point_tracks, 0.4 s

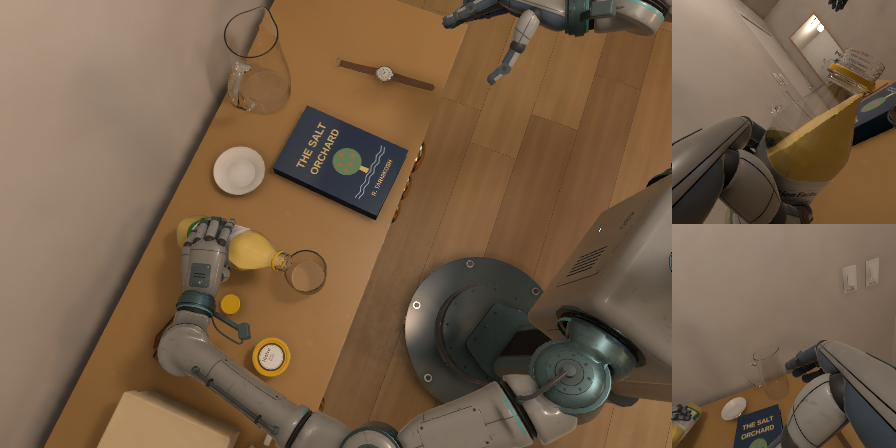R 208 -270 760, -68 57 46, -57 -81 15, 93, tips 15 -10 122, 21 103 119, 4 105 123, -13 105 119, -28 101 98. L -203 31 938, 10 -37 92, -5 93 37, 57, tips 17 -10 123, 21 -82 123, 4 -81 123, -12 -83 120, -27 -87 105. Camera 1005, 0 -26 -97
0: (539.4, -15.6, 0.706)
1: (493.9, 74.6, 0.752)
2: (448.5, 18.8, 0.769)
3: (0.015, -0.010, 0.122)
4: (0.021, 0.103, 0.119)
5: (0.004, 0.105, 0.123)
6: (-0.013, 0.105, 0.119)
7: (-0.028, 0.101, 0.098)
10: (205.5, 268.2, 0.828)
11: (228.1, 257.9, 0.953)
12: (226.8, 220.7, 0.924)
13: (0.017, -0.010, 0.123)
14: (0.021, -0.082, 0.123)
15: (0.004, -0.081, 0.123)
16: (-0.012, -0.083, 0.120)
17: (-0.027, -0.087, 0.105)

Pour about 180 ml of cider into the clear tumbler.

0: (540.6, -15.8, 0.705)
1: (495.0, 74.4, 0.751)
2: (449.6, 18.6, 0.769)
10: (209.0, 269.4, 0.816)
11: (224.2, 252.6, 0.938)
12: (225.3, 222.9, 0.914)
13: (0.020, -0.054, 0.108)
14: (0.021, -0.068, 0.123)
15: (0.005, -0.062, 0.119)
16: (-0.012, -0.077, 0.119)
17: (-0.027, -0.084, 0.106)
